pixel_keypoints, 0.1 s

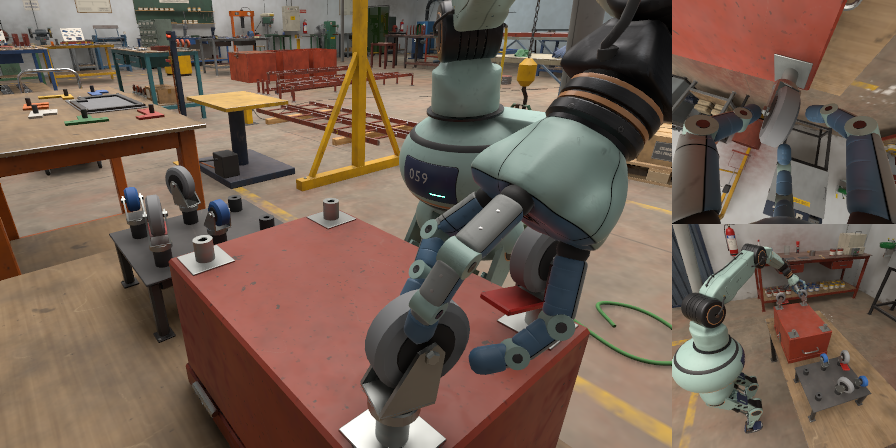R 73 67 293, -57 81 14, 31 37 -88, 56, tips 0 -37 146, 30 18 146, -31 18 146. Base. Camera 523, -1 -91 -42

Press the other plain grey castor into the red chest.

R727401487584578495650674478t500500500i501500500m500500500
